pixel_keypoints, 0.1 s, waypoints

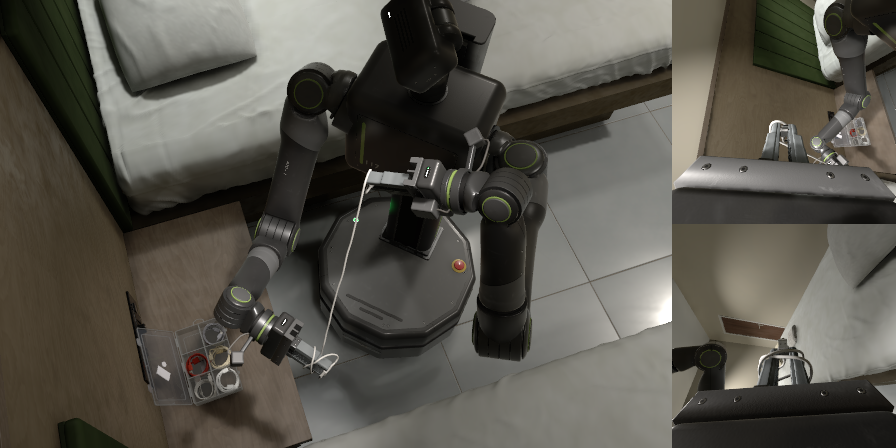R -26 276 1314, 84 54 -9, -30 59 75, 14. L 65 -68 1082, -85 -14 50, 42 38 82, 10. Camera 1843, 1 -45 -89

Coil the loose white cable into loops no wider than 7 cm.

R437661504489709510486716502 L613450493544439488540431496
